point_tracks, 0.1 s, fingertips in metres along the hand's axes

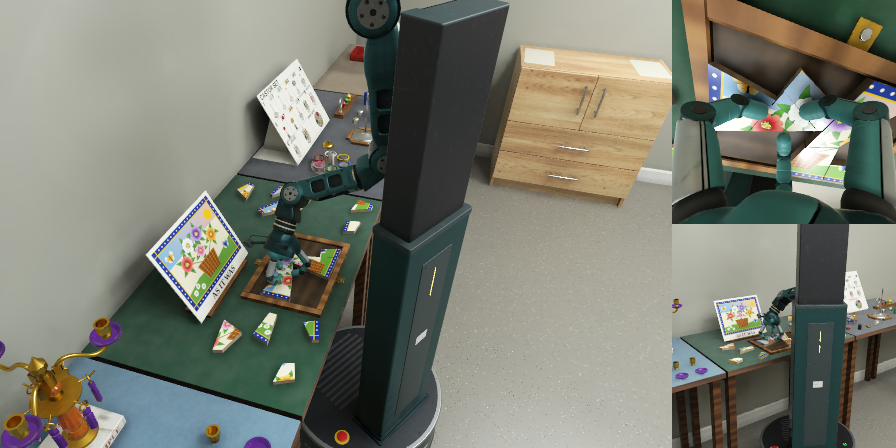R -146 144 1321, -2 79 61, 49 -53 69, 40, tips 0 -29 136, 24 14 136, -24 14 136. Base. Camera 952, 2 -79 -62
0: (281.1, 241.7, 1.248)
1: (277.1, 280.8, 1.301)
2: (289.1, 268.0, 1.342)
3 thumb: (0.000, -0.029, 0.136)
4 index: (0.024, 0.014, 0.136)
5 middle: (-0.024, 0.014, 0.136)
base: (0.000, 0.000, 0.000)

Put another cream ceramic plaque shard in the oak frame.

0: (281.2, 241.7, 1.248)
1: (277.0, 281.1, 1.300)
2: (289.5, 267.7, 1.343)
3 thumb: (0.000, -0.030, 0.136)
4 index: (0.025, 0.014, 0.136)
5 middle: (-0.025, 0.015, 0.136)
